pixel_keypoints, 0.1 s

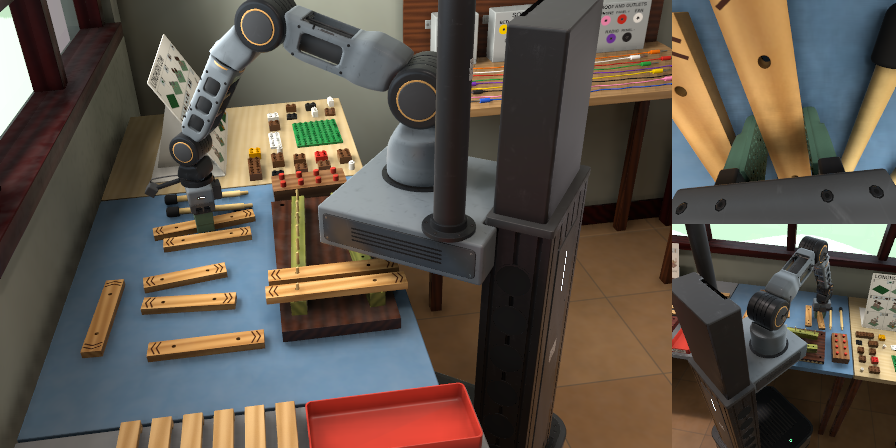R -297 -5 1570, 5 86 51, -30 -48 83, 36. Base. Camera 805, -5 -86 -52

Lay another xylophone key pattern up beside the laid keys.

R360424500369498509367492491 B500500500
